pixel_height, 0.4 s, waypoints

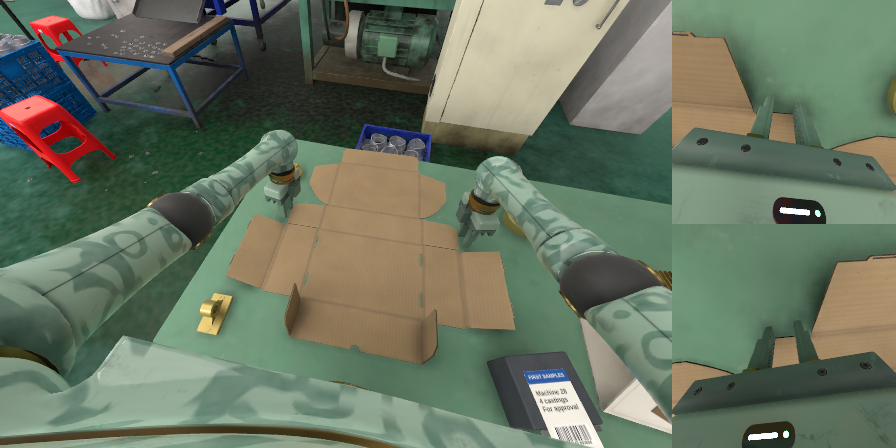R 351 593 376, 2 99 -12, -1 -12 -99, 27. L -147 593 477, -6 99 -9, 36 11 93, 27. Base. Head 11 54. Camera 608, 0 81 58, 100 0 0

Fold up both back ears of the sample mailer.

R461237017517499503501 L288209017515501491501 B500500500 E497499
